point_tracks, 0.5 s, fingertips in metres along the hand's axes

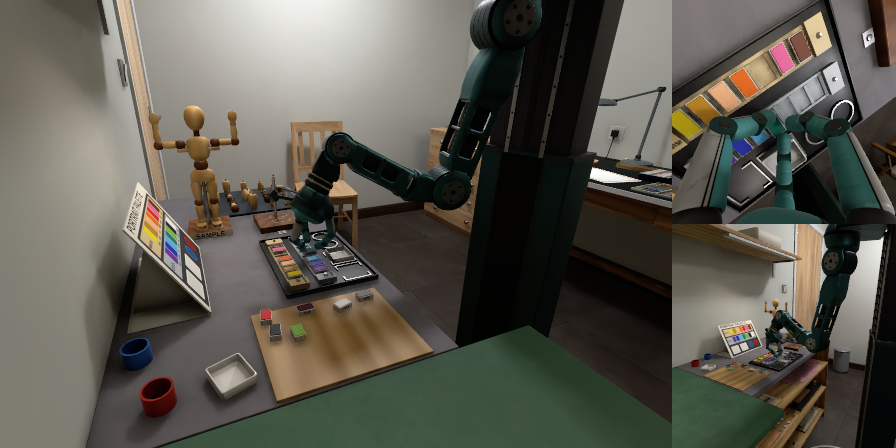R -67 44 881, -12 76 64, 62 -45 65, 19, tips 0 -20 152, 9 5 148, -19 11 152. Base. Camera 1215, -1 -93 -37
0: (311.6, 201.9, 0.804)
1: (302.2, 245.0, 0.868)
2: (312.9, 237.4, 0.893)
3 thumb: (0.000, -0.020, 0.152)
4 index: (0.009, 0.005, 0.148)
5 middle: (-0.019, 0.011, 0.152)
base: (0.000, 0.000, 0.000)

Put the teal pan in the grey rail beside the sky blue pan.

0: (312.2, 203.9, 0.806)
1: (304.7, 245.2, 0.875)
2: (311.2, 240.5, 0.890)
3 thumb: (0.000, -0.013, 0.149)
5 middle: (-0.008, 0.005, 0.147)
